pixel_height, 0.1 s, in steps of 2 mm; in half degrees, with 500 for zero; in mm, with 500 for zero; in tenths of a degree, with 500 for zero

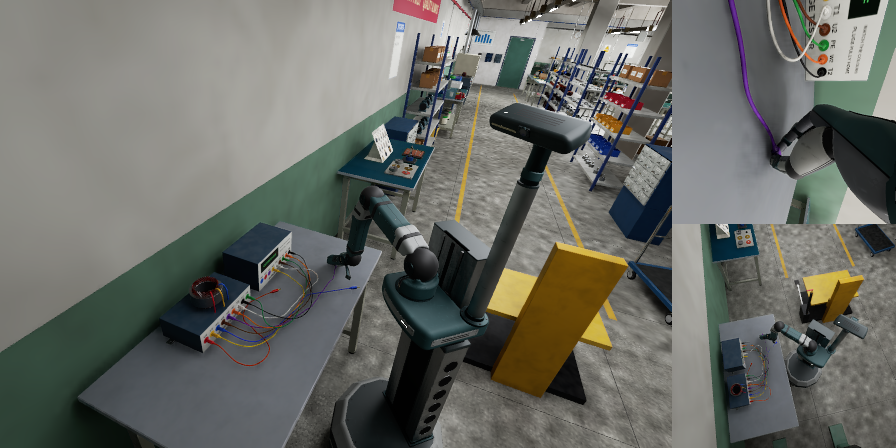R 97 1094 1426, 24 73 64, -94 2 33, 0, tips 16 37 123, 17 58 124, 7 44 70. Base. Camera 1108, 4 51 86, 100 -8 0

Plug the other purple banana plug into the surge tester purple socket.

R336263007500500500500t500503499i500497499m500500497 B500500500
